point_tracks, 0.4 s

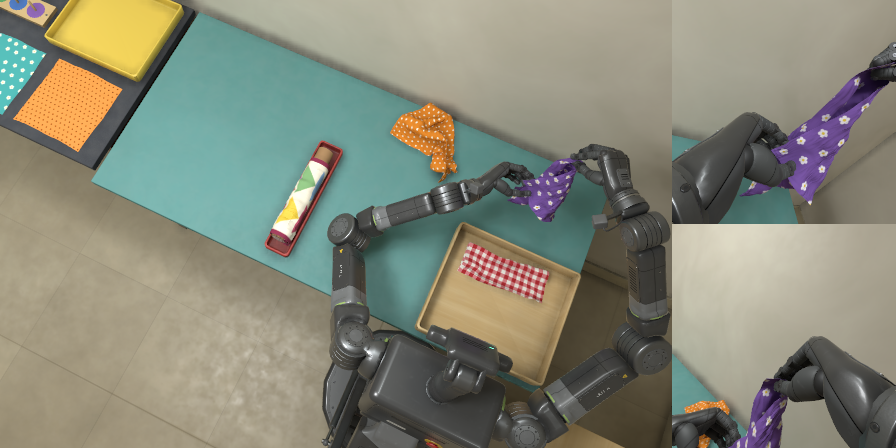R 544 -149 1229, -38 -35 86, 7 -94 -35, 0, tips 14 38 126, 21 49 125, 4 48 126, -12 47 122, -27 49 109. L 496 -96 1407, 93 35 16, -32 93 -17, 17, tips 15 -31 124, 21 -64 126, 4 -62 126, -12 -62 121, -28 -63 109. Base. Camera 1626, 1 -28 -96
0: (620.4, 171.1, 1.126)
1: (575.4, 161.4, 1.232)
2: (577.4, 152.7, 1.225)
3: (0.014, 0.038, 0.126)
4: (0.021, 0.049, 0.125)
5: (0.004, 0.048, 0.126)
6: (-0.012, 0.047, 0.122)
7: (-0.027, 0.049, 0.109)
10: (486.2, 168.9, 1.389)
11: (525.3, 192.3, 1.404)
12: (529.0, 179.0, 1.411)
13: (0.015, -0.031, 0.124)
14: (0.021, -0.064, 0.126)
15: (0.004, -0.062, 0.126)
16: (-0.012, -0.062, 0.121)
17: (-0.028, -0.063, 0.109)
base: (0.000, 0.000, 0.000)

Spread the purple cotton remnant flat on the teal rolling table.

0: (620.5, 171.1, 1.126)
1: (575.5, 161.4, 1.232)
2: (577.5, 152.7, 1.225)
3: (0.016, 0.055, 0.120)
4: (0.020, 0.040, 0.122)
5: (0.005, 0.043, 0.123)
10: (487.1, 165.7, 1.390)
11: (526.3, 187.8, 1.407)
12: (528.8, 179.7, 1.411)
13: (0.015, -0.037, 0.124)
14: (0.021, -0.055, 0.126)
15: (0.004, -0.053, 0.126)
16: (-0.012, -0.054, 0.122)
17: (-0.028, -0.055, 0.109)
